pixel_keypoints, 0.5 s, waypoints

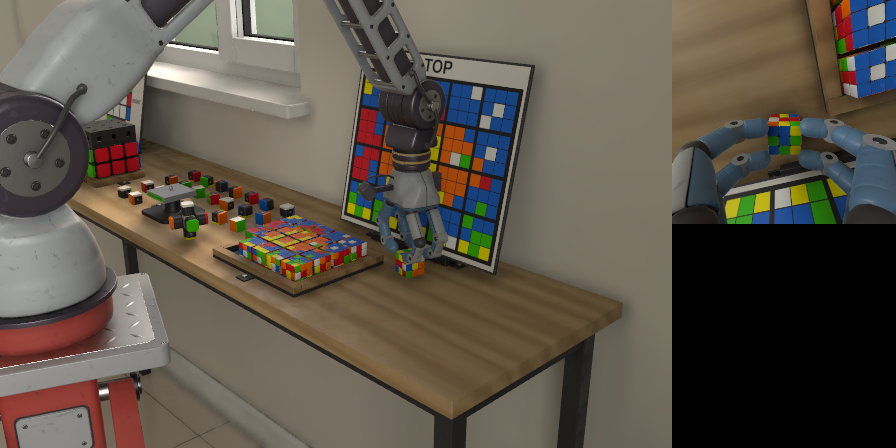R 121 52 1241, 2 94 34, -44 -30 85, 29, tips 19 -22 130, 18 23 130, -18 23 130, -18 -22 131. Base. Camera 1286, -2 -94 -34

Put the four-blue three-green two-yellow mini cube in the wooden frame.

R562400491568512498555504486t500504497i500492496m500493497r500508496
